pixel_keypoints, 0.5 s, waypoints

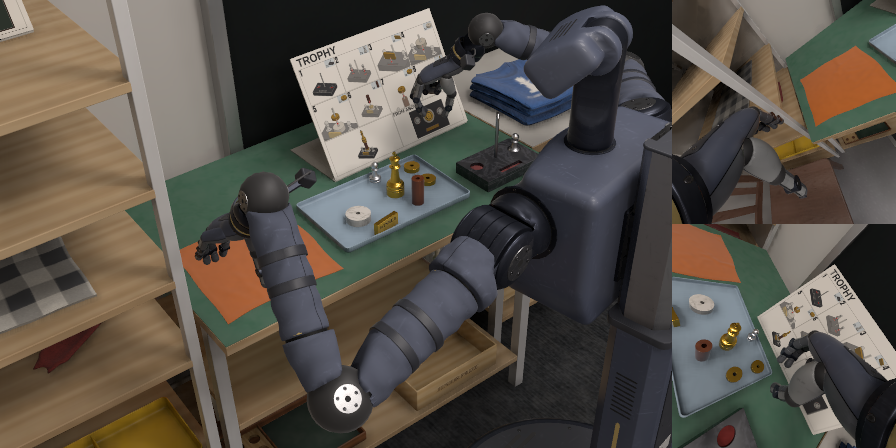R 221 -255 1977, 5 80 59, -96 -13 27, 32, tips 15 23 124, 24 70 125, 6 70 125, -10 40 66, -21 39 59. L -157 71 1463, 6 81 59, 71 38 -59, 96, tips 15 12 123, 21 -106 124, 4 -106 125, -13 -107 122, -28 -104 102. Base. Camera 1918, -6 -81 -59

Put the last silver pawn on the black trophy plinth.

R534325518548392521525394514t500500500i500499500m500500500r500500500l500500500 L396474500428583500384541500 B500500500
